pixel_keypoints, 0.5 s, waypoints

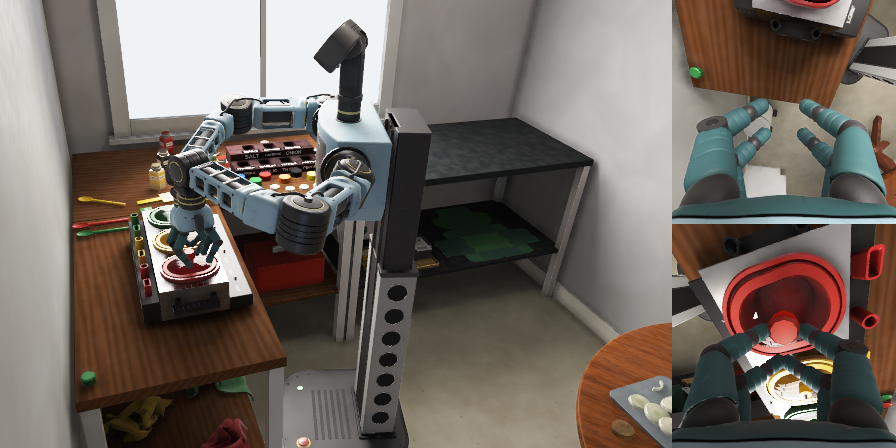R -394 65 1566, -6 85 52, -99 1 -13, 24, tips 19 -20 129, 19 20 130, -19 4 124, -19 -6 125. L -317 73 1323, -5 87 50, 86 -21 47, 31, tips 18 23 131, 19 -24 131, -19 -23 131, -19 23 131. Base. Camera 1013, 6 -87 -49

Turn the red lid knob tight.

R355480498362541489356534505t499535479i500450459m500466470r500535469 L357477500373541501349550499t500500500i500500500m500500500r500499500 B500500500
